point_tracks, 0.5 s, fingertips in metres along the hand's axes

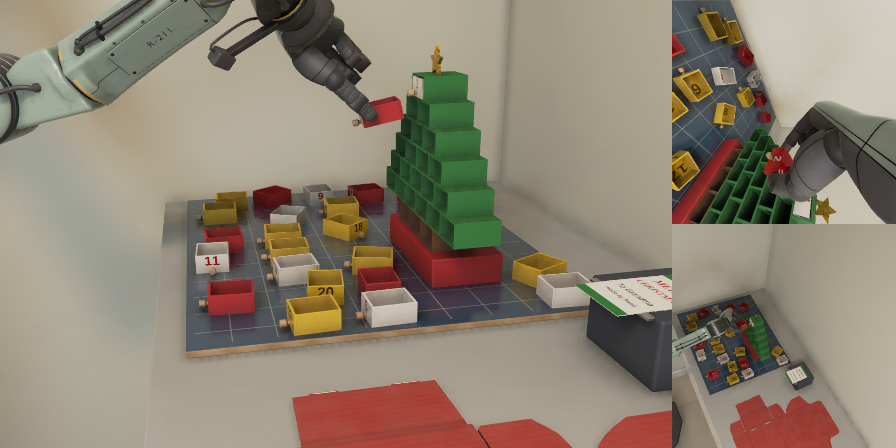R 35 -156 925, 68 67 28, -9 -31 95, 24, tips 20 26 149, 20 84 150, 8 54 76, -13 52 67. Base. Camera 363, -1 -95 -31
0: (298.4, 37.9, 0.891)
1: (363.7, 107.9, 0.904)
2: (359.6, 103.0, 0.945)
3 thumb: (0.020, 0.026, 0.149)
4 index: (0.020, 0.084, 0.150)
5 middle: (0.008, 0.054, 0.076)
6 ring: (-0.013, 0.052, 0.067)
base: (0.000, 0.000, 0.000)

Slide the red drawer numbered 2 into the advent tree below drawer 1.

0: (308.9, 37.2, 0.892)
1: (372.6, 106.6, 0.914)
2: (369.5, 103.4, 0.941)
3 thumb: (0.021, 0.036, 0.147)
4 index: (0.021, 0.074, 0.148)
